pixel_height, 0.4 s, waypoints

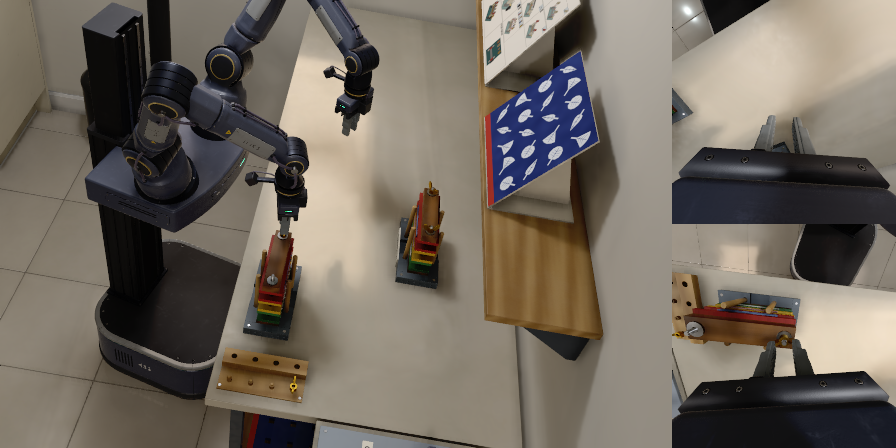R 43 1321 1234, -1 100 0, -8 0 100, 23. L 204 1293 1591, 0 100 0, 60 0 80, 24. Base. Camera 1535, 9 72 68, 99 -13 0

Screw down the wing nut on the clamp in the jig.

R283224214500394499495 L349127242500500500500 B500500500
